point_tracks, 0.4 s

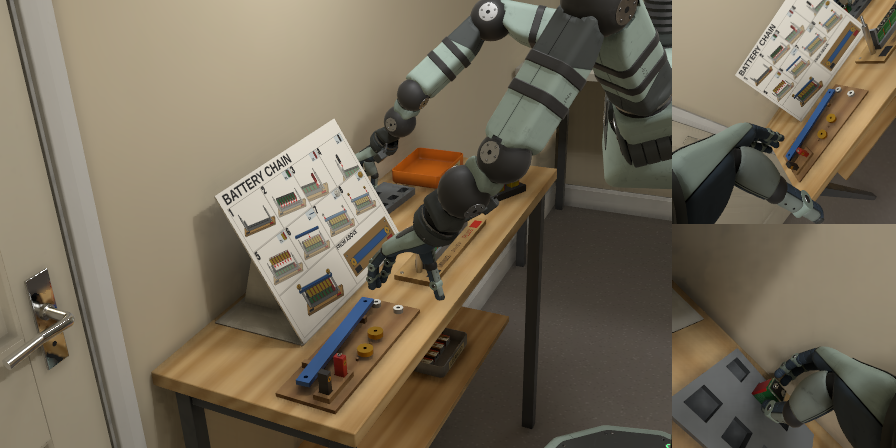R 64 -82 1942, 6 89 45, -83 -20 52, 30, tips 12 18 104, 20 60 105, 5 60 106, -9 34 56. L 109 92 1241, 7 90 43, 82 19 -54, 81, tips 13 10 103, 18 -89 104, 3 -89 105, -11 -90 102. Base. Camera 1623, -7 -90 -43
0: (359.7, 139.4, 1.889)
1: (371.4, 189.8, 1.929)
2: (353.4, 185.9, 1.955)
3: (0.012, 0.018, 0.104)
4: (0.020, 0.060, 0.105)
5: (0.005, 0.060, 0.106)
6: (-0.009, 0.034, 0.056)
10: (405.7, 211.7, 1.189)
11: (438.6, 293.0, 1.214)
12: (379.7, 277.3, 1.268)
13: (0.013, 0.010, 0.103)
14: (0.018, -0.089, 0.104)
15: (0.003, -0.089, 0.105)
16: (-0.011, -0.090, 0.102)
base: (0.000, 0.000, 0.000)

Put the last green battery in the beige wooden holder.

0: (359.3, 141.7, 1.892)
1: (367.8, 191.2, 1.937)
2: (356.4, 188.8, 1.954)
3: (0.013, 0.029, 0.104)
4: (0.020, 0.052, 0.105)
5: (0.005, 0.053, 0.105)
6: (-0.009, 0.034, 0.055)
10: (405.3, 211.6, 1.190)
11: (438.2, 292.9, 1.214)
12: (379.3, 277.2, 1.268)
